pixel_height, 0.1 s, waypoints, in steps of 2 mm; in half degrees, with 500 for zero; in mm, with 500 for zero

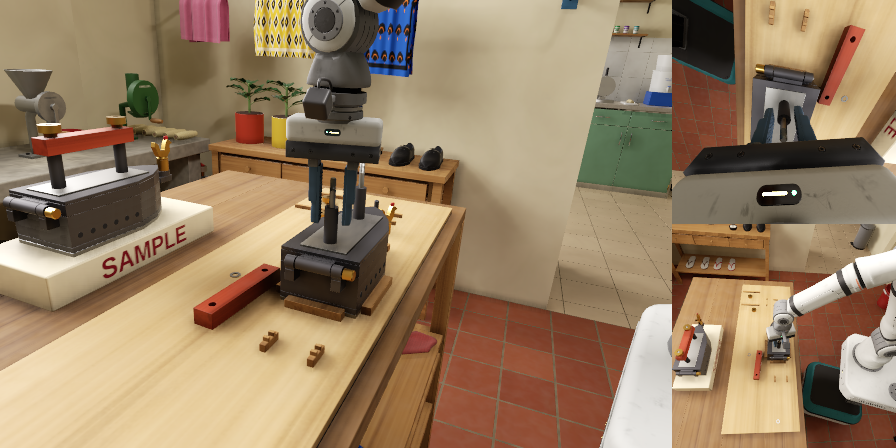R 3 186 547, 0 100 1, -99 0 13, 29. Camera 1139, 2 34 94, 100 -5 0

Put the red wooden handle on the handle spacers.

R332183496500499500500
